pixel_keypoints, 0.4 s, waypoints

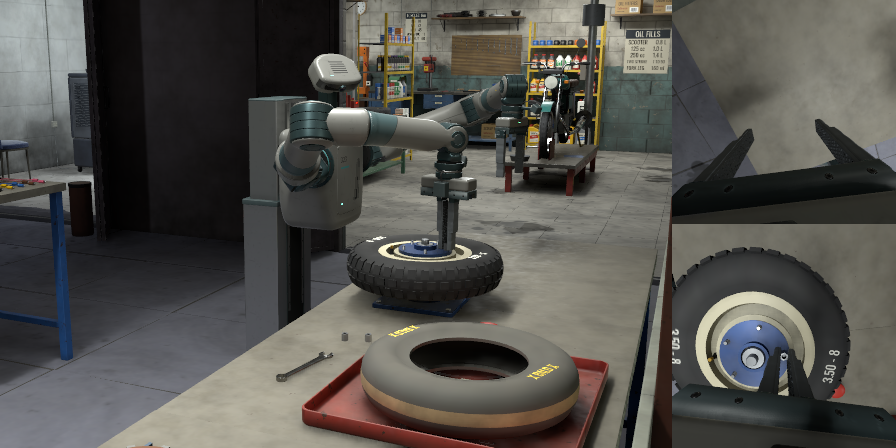R 270 49 1969, 0 98 21, 79 13 -60, 12. L 536 -163 2499, -1 98 19, -62 15 -77, 114. Base. Camera 1354, 0 -98 -20

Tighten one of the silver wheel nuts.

R610456500600527501618530499 L673362500 B500500500
